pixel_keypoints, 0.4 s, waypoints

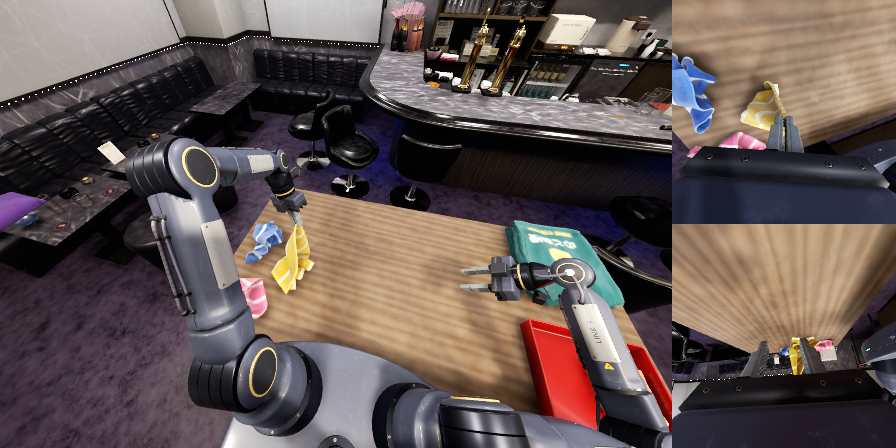R 386 165 664, -65 24 73, -41 70 -59, 44. L -131 -4 768, 22 76 62, 82 20 -54, 3. Base. Camera 823, 0 -65 -76

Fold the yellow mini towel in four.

R677578500629568500627595501 L453434402468484420459481424 B500500500
